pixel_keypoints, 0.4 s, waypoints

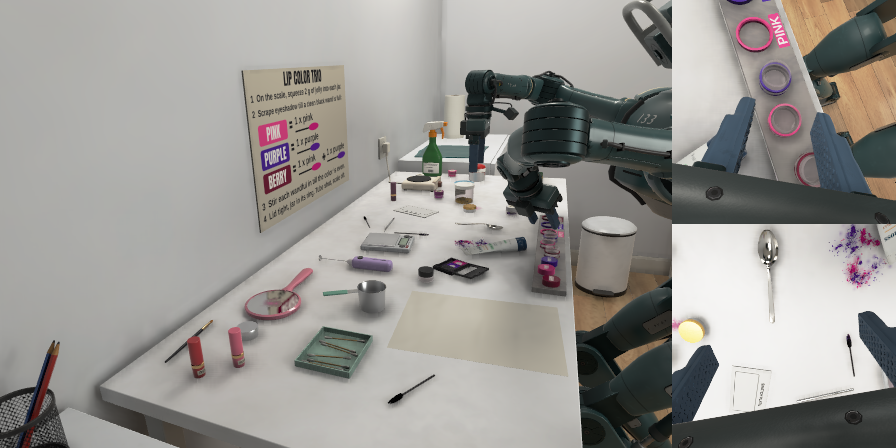R 381 -165 1250, 5 95 32, -41 31 -86, 110. L 494 -8 1099, 56 57 60, 59 23 -77, 45. Base. Camera 458, -5 -95 -32

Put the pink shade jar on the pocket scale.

R641340500 L695475516721523518699515512 B500500500
